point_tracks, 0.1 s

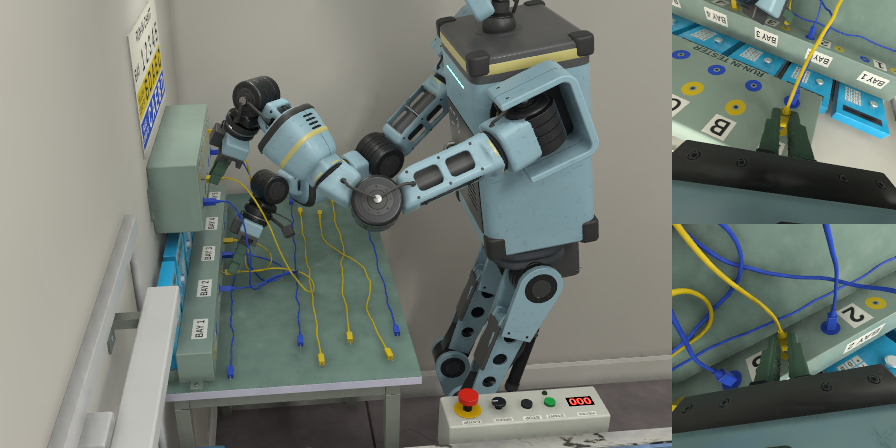R -239 103 1858, -41 91 7, 9 12 -99, 11. L -248 -100 1638, -46 69 56, 9 66 -75, 11. Base. Camera 982, -2 -89 -46
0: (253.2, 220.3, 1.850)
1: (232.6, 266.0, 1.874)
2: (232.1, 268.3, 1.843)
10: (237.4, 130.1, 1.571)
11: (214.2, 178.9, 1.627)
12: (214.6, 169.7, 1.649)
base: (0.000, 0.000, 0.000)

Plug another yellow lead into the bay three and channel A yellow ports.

0: (250.7, 220.9, 1.850)
1: (230.0, 266.9, 1.868)
2: (229.6, 268.4, 1.848)
10: (234.3, 131.2, 1.572)
11: (211.3, 178.3, 1.631)
12: (211.6, 172.3, 1.646)
